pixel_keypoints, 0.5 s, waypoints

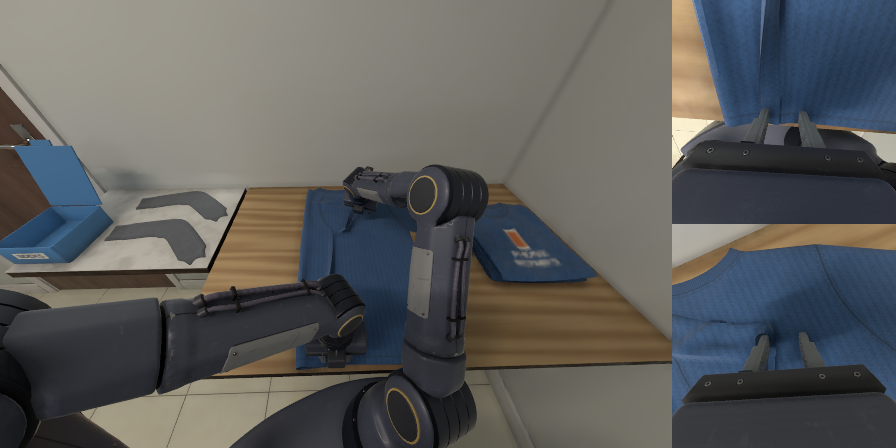R 102 -53 848, 17 29 94, 95 21 -24, 42. L -1 285 485, 0 74 67, 100 -2 2, 42. Base. Head -22 42. Camera 560, 0 -74 -68

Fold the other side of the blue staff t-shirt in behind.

R525460497 L503660501515694501490694501
